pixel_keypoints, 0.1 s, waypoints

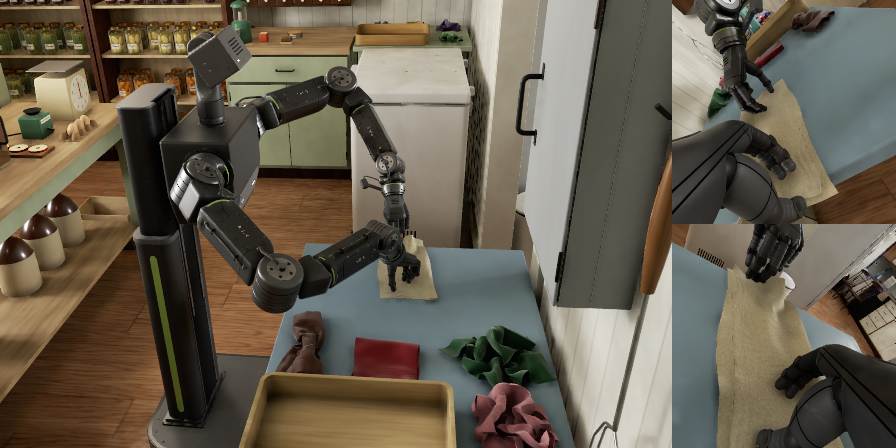R 161 147 1630, 3 88 47, 66 -36 65, 40, tips 13 13 104, 20 65 105, 5 65 105, -8 34 56, -18 33 49. L 155 37 1811, 3 91 42, -8 -42 90, 24, tips 13 -21 104, 20 -57 105, 6 -58 105, -8 -34 55, -18 -33 50. Base. Camera 1675, -3 -88 -47

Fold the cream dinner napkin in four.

R564522504555593502571575505t500500500i500500500m501501500r500500500l500500499 L557460502555513504558526500t500500500i500500500m500501500r500500500l500500499 B501500500
